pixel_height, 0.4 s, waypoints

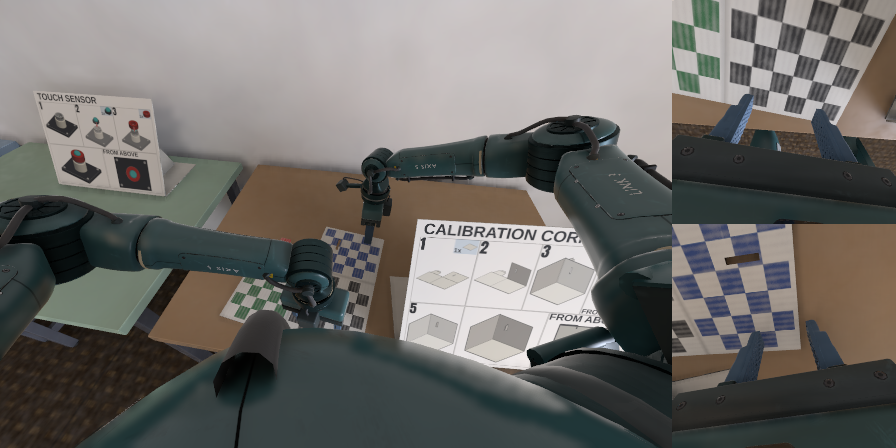R 92 519 435, -1 100 -7, 18 7 98, 51. L -36 502 183, 0 100 -1, 96 0 -29, 70. Base. Camera 562, 0 75 67, 100 0 0

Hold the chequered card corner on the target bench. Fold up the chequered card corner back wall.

R366239013500500500500 L318325012500500500500 B500500500
